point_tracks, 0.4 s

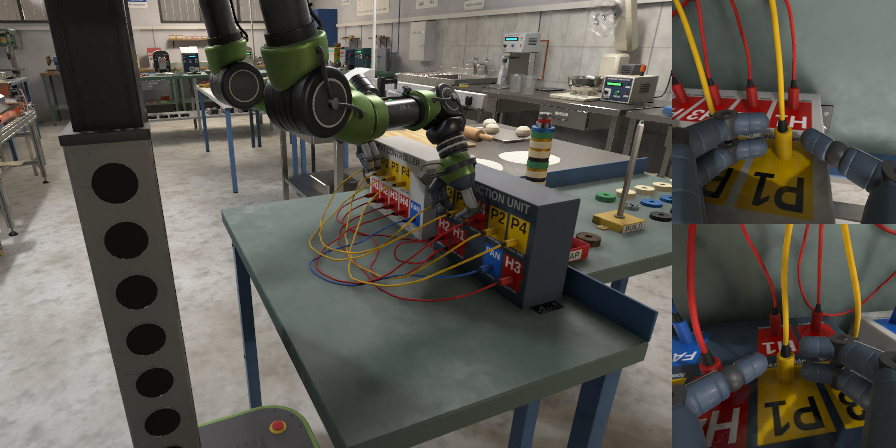R 252 -15 987, 8 84 54, -45 -46 77, 25, tips 0 -22 130, 12 20 131, -12 20 130. L 99 -154 1337, 21 94 28, -26 -22 94, 25, tips 0 22 130, 12 -20 130, -12 -20 131. Base. Camera 1280, -1 -93 -37
0: (454.9, 165.8, 0.922)
1: (458.1, 220.6, 0.970)
2: (444.7, 211.4, 1.004)
3: (0.000, -0.022, 0.130)
4: (0.012, 0.020, 0.131)
5: (-0.012, 0.020, 0.130)
10: (360.6, 129.8, 1.303)
11: (366.2, 169.6, 1.358)
12: (371.2, 171.4, 1.316)
13: (0.000, 0.022, 0.130)
14: (0.012, -0.020, 0.130)
15: (-0.012, -0.020, 0.131)
base: (0.000, 0.000, 0.000)

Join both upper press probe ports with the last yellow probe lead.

0: (455.2, 165.5, 0.921)
1: (458.2, 220.2, 0.970)
2: (445.1, 211.2, 1.003)
4: (0.012, 0.020, 0.130)
5: (-0.012, 0.020, 0.131)
10: (360.9, 129.4, 1.304)
11: (366.5, 169.2, 1.359)
12: (371.5, 171.0, 1.317)
13: (0.000, 0.022, 0.129)
14: (0.012, -0.021, 0.130)
15: (-0.012, -0.020, 0.130)
